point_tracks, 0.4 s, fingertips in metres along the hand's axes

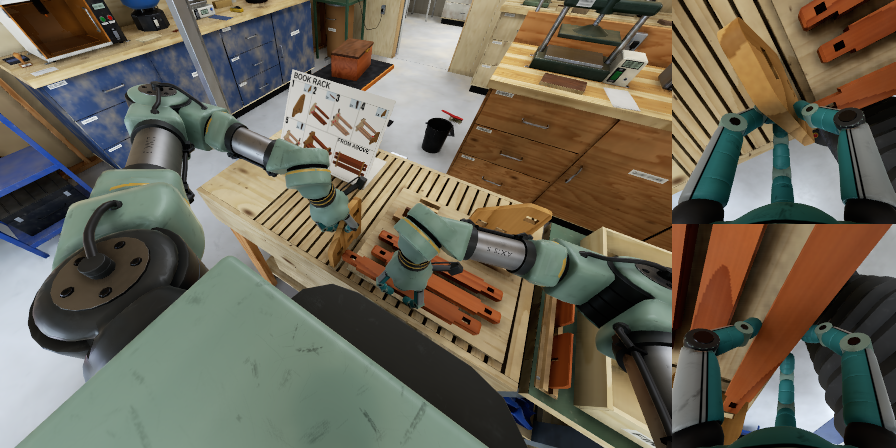R 160 160 559, 7 62 78, -57 67 -48, 42, tips 0 -35 147, 20 16 144, -20 16 144. L 12 5 608, 26 42 87, 83 35 -43, 8, tips 0 19 145, 6 -6 144, -3 -6 145. Base. Camera 613, 0 -59 -81
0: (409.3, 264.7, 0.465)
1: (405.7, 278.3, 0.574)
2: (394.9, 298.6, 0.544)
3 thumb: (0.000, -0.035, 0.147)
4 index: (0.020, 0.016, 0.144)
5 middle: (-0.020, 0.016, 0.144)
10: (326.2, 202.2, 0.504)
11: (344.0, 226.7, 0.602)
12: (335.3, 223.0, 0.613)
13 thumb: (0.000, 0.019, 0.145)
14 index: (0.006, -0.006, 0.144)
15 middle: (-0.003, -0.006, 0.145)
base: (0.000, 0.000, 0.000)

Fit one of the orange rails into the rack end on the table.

0: (409.1, 264.8, 0.465)
1: (404.3, 280.7, 0.570)
2: (396.1, 296.1, 0.547)
3 thumb: (0.000, -0.022, 0.143)
4 index: (0.017, 0.007, 0.141)
5 middle: (-0.017, 0.008, 0.142)
10: (325.9, 205.2, 0.511)
11: (347.2, 230.4, 0.604)
12: (331.6, 223.8, 0.626)
13 thumb: (0.000, -0.010, 0.128)
14 index: (-0.024, 0.014, 0.114)
15 middle: (0.027, 0.015, 0.113)
